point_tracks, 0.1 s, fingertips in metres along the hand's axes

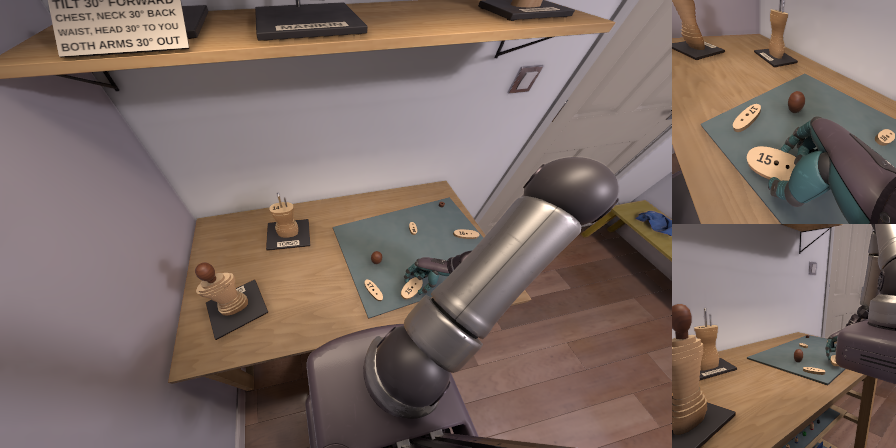R 256 201 816, -34 79 51, -66 -59 46, 23, tips 15 21 124, 15 73 125, 7 44 68, -9 40 61, -21 40 54. Base. Camera 806, 0 -62 -78
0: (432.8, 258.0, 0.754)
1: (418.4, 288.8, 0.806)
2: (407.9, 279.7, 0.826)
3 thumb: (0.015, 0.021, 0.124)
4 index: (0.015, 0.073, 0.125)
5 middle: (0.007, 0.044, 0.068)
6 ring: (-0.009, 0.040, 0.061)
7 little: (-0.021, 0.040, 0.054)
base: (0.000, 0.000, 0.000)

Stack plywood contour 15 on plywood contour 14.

0: (434.2, 256.0, 0.746)
1: (417.7, 285.7, 0.800)
2: (410.6, 279.7, 0.814)
3 thumb: (0.015, 0.028, 0.123)
4 index: (0.016, 0.066, 0.124)
5 middle: (0.007, 0.044, 0.066)
6 ring: (-0.009, 0.040, 0.058)
7 little: (-0.021, 0.040, 0.053)
